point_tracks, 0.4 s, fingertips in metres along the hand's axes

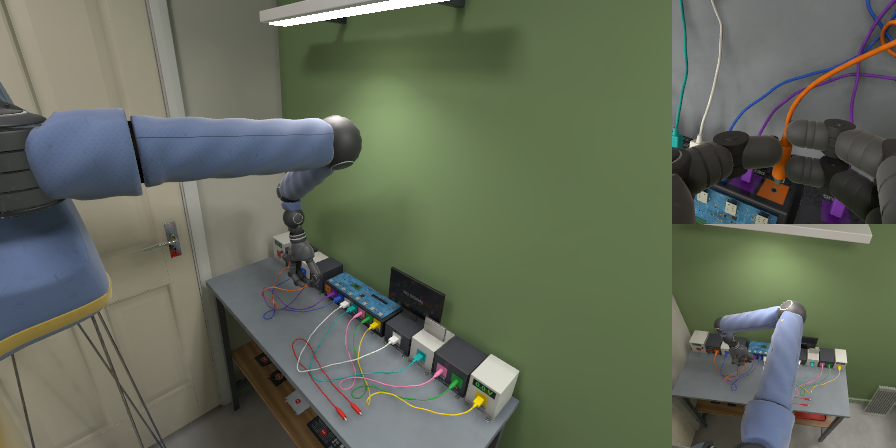R -103 230 1236, 17 96 23, -73 -3 68, 2, tips 0 -13 157, 15 11 159, -15 12 159. Base. Camera 814, 1 -91 -41
0: (300.8, 254.7, 1.209)
1: (309.1, 285.5, 1.229)
2: (305.1, 284.6, 1.243)
3 thumb: (0.000, -0.013, 0.157)
4 index: (0.015, 0.011, 0.159)
5 middle: (-0.015, 0.012, 0.159)
base: (0.000, 0.000, 0.000)

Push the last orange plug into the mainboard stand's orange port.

0: (308.9, 264.1, 1.238)
1: (316.7, 294.2, 1.257)
2: (313.1, 293.3, 1.271)
3 thumb: (0.000, 0.005, 0.145)
4 index: (0.015, -0.004, 0.150)
5 middle: (-0.015, -0.004, 0.150)
